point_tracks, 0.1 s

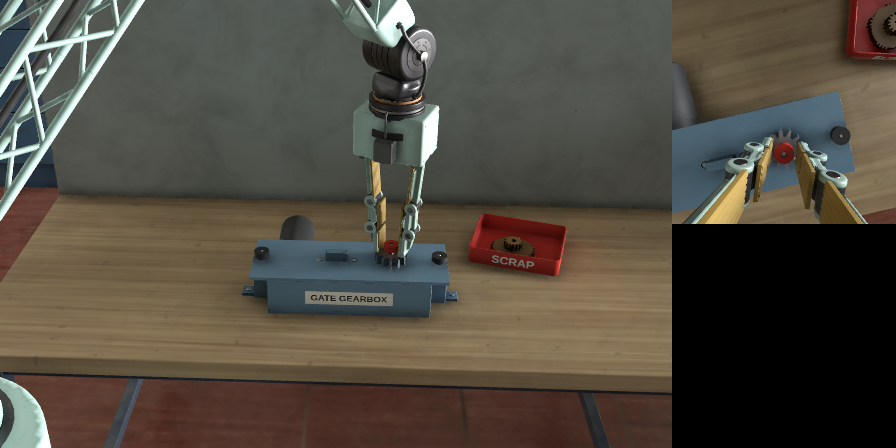R 96 25 1489, 0 87 50, 92 20 -35, 33. Base. Camera 884, 1 -87 -50
0: (393.3, 174.9, 1.429)
1: (376.5, 234.1, 1.498)
2: (405.4, 240.4, 1.480)
base: (0.000, 0.000, 0.000)

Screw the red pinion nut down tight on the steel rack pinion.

0: (393.2, 174.8, 1.429)
1: (375.4, 236.7, 1.490)
2: (406.3, 237.6, 1.488)
